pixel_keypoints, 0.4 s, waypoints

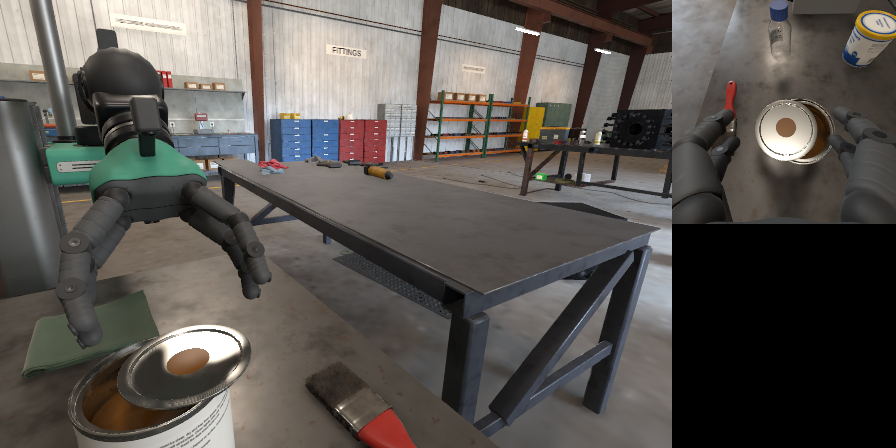R -127 59 282, 40 84 -36, -82 16 -55, 110, tips 18 -63 147, 18 63 147, -18 63 147, -18 -63 147. Camera 307, 1 -96 -29

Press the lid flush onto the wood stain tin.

R320464402429635440254721432t500500500i500500500m500500500r500500500
